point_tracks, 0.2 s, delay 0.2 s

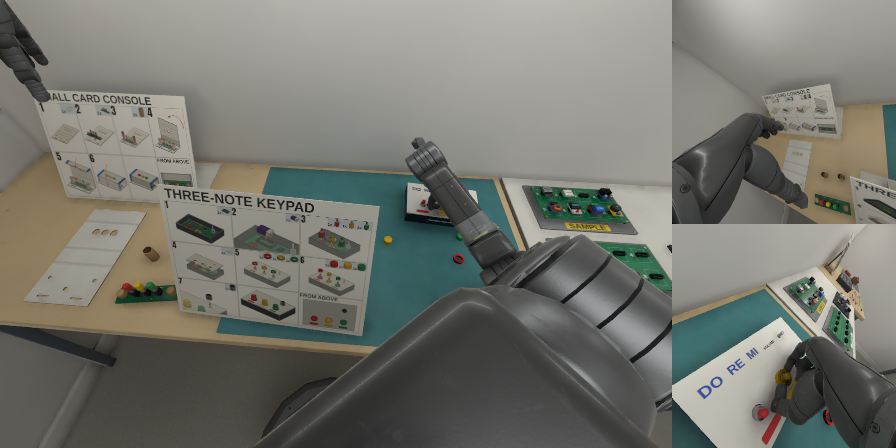R 303 -42 798, 0 60 80, 99 -9 7, 11, tips 18 28 107, 18 64 108, 7 45 63, -10 43 56, -22 42 51. L -400 -201 375, -1 61 80, 57 65 -49, 96, tips 15 12 123, 21 -106 124, 4 -106 125, -13 -107 122, -28 -104 102. Base. Head -35 52. Camera 644, 0 -61 -79
0: (456.2, 177.1, 0.702)
1: (436.4, 208.6, 0.797)
2: (447.1, 207.6, 0.799)
3: (0.018, 0.028, 0.107)
4: (0.018, 0.064, 0.108)
5: (0.007, 0.045, 0.063)
6: (-0.010, 0.043, 0.056)
7: (-0.022, 0.042, 0.051)
10: (-67.0, -52.6, 0.280)
11: (37.0, 90.5, 0.346)
12: (32.7, 56.4, 0.404)
13: (0.015, 0.012, 0.123)
14: (0.021, -0.106, 0.124)
15: (0.004, -0.106, 0.125)
16: (-0.013, -0.107, 0.122)
17: (-0.028, -0.104, 0.102)
base: (0.000, 0.000, 0.000)
head: (-0.612, 0.912)

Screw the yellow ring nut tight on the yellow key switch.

0: (456.4, 176.8, 0.704)
1: (437.3, 209.4, 0.796)
2: (446.6, 206.4, 0.803)
3: (0.018, 0.027, 0.107)
4: (0.018, 0.065, 0.108)
10: (-67.7, -52.4, 0.280)
11: (36.4, 90.6, 0.347)
12: (32.2, 56.5, 0.404)
